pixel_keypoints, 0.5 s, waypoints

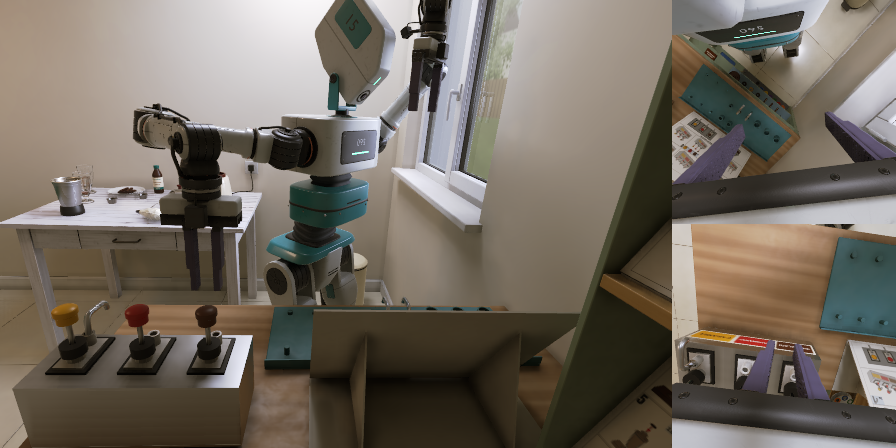R -244 110 650, -6 95 30, 100 4 7, 29. L 246 -330 968, -5 94 33, 58 -24 78, 128. Base. Camera 539, 5 -94 -33

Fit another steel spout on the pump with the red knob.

R465517652453595642475595642 L592255500 B500500500
